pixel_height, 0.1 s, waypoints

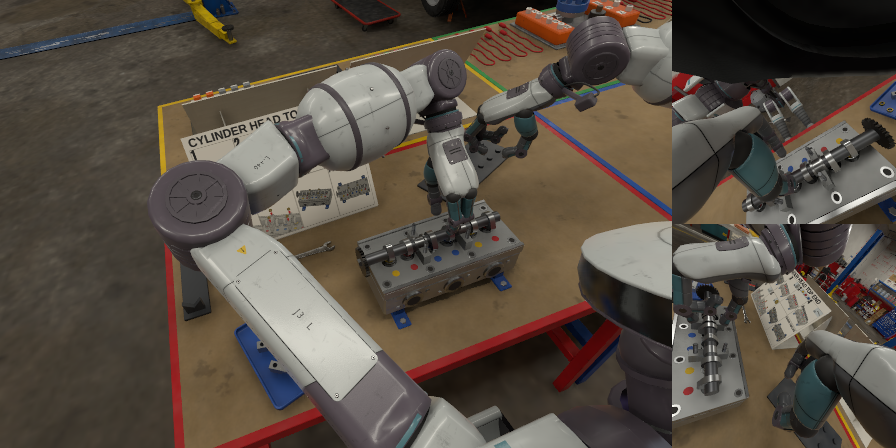R 291 543 672, 1 100 0, -92 1 40, 13, tips 24 35 134, 26 82 135, 9 55 92. L 158 561 516, 1 100 0, -34 0 94, 19, tips 21 -31 153, 22 -86 155, 9 -54 93. Base. Camera 752, -7 73 68, 100 9 0

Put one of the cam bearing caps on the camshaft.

R494154210500501501501t500500500i500501500m500500500 L444216191501501500499t500500500i500500500m500500500 B482469535
